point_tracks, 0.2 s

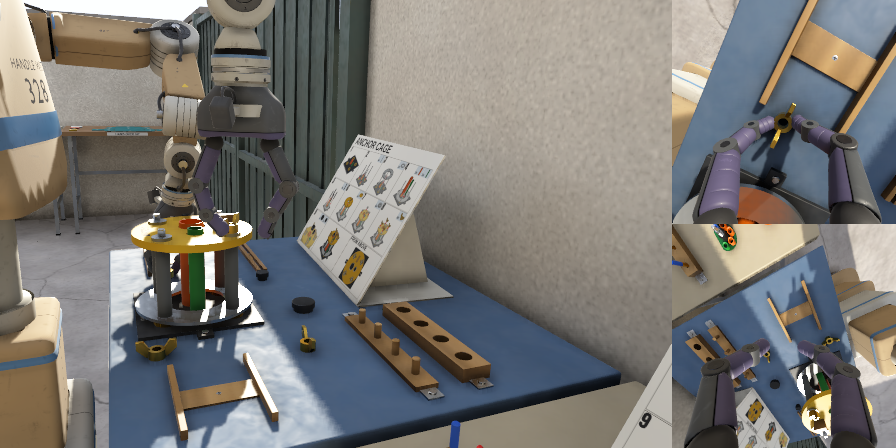R -102 0 591, -3 97 25, -99 -6 9, 32, tips 0 -25 146, 0 24 147. L -330 88 1057, -23 89 39, 61 -17 77, 17, tips 0 16 146, 0 -17 146. Base. Camera 367, 3 -97 -24
0: (240.6, 111.8, 0.562)
1: (265.3, 224.3, 0.589)
2: (218.9, 221.7, 0.594)
3: (0.000, -0.025, 0.146)
4: (0.000, 0.024, 0.147)
10: (174.6, 212.9, 1.010)
11: (175.2, 265.6, 1.071)
12: (159.3, 270.0, 1.043)
13: (0.000, 0.016, 0.146)
14: (0.000, -0.017, 0.146)
base: (0.000, 0.000, 0.000)

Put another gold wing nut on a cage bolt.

0: (240.7, 111.9, 0.562)
1: (265.3, 224.3, 0.589)
2: (219.0, 221.7, 0.594)
10: (174.4, 209.9, 1.009)
11: (171.7, 263.7, 1.063)
12: (162.6, 266.2, 1.047)
13: (0.000, 0.000, 0.139)
14: (0.000, 0.006, 0.136)
